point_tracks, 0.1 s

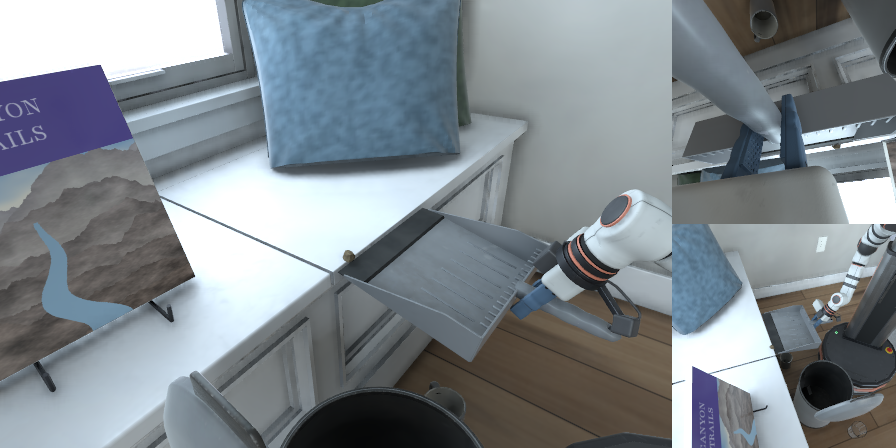R 281 126 665, -35 60 72, -64 41 -65, 24. Camera 925, -5 -86 -50
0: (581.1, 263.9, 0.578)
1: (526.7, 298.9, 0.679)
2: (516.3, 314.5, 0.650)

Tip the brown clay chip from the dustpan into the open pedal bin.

0: (581.4, 263.7, 0.577)
1: (523.6, 302.3, 0.670)
2: (518.8, 309.5, 0.657)
